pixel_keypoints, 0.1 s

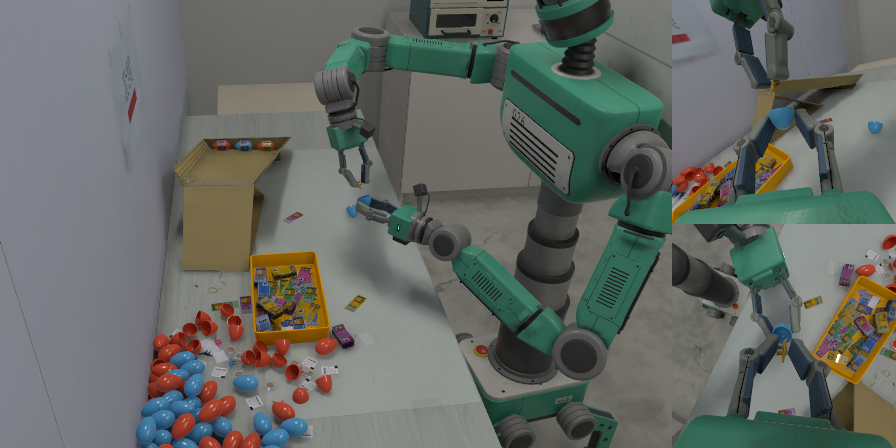R 52 -98 1500, 25 92 29, -90 33 -28, 15. L 67 -44 1519, -81 -38 44, 56 -32 76, 28. Base. Camera 995, 2 -83 -55

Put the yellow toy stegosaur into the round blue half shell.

R510359500528433500517439501 L573499500533466498524473502 B500500500
